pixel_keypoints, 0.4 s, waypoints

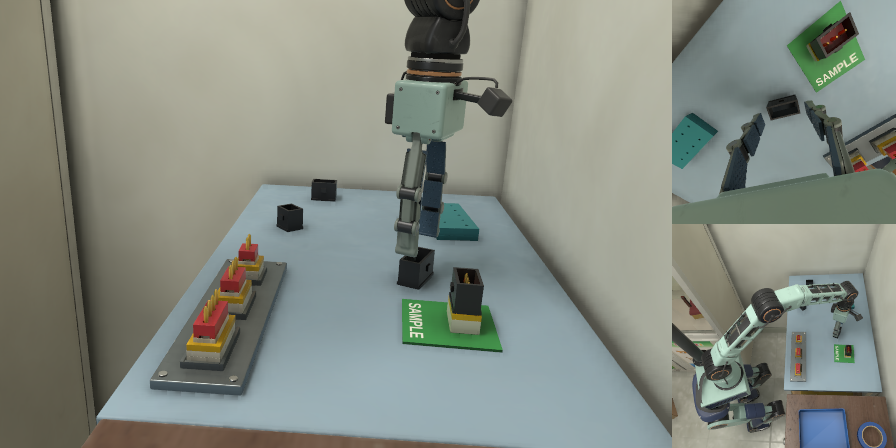R 104 7 727, -4 95 31, -45 26 -85, 72. Base. Camera 301, 4 -95 -32

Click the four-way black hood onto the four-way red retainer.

R588404513591526513567561515 B500500500
